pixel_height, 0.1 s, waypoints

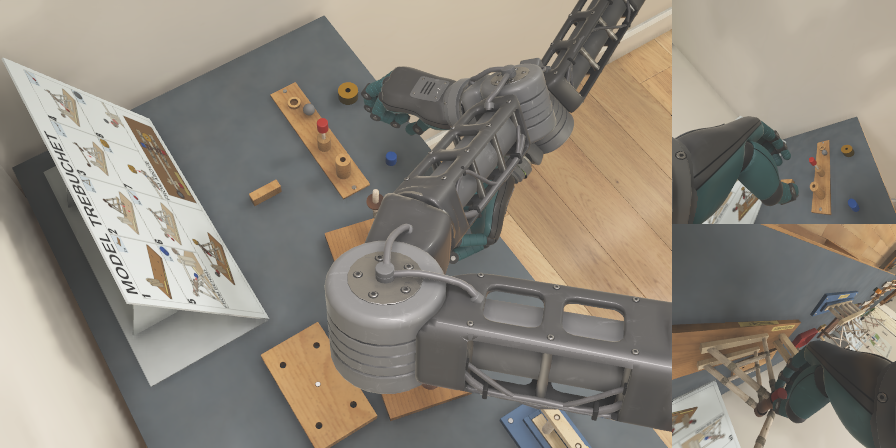R 78 968 485, -95 0 -31, 27 50 -82, 10, tips 15 33 124, 24 60 125, 6 57 125, -10 43 56. L 47 900 632, -26 95 17, 83 31 -47, 34, tips 15 -22 125, 24 -71 126, 6 -71 125, -10 -40 66. Base. Camera 1108, -3 89 46, 100 4 0

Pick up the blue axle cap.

R422235140500500501490t500510497i499495498m500496498r500500500 L394120157495466483499t500500500i500500500m500499500r500500500 B500500500
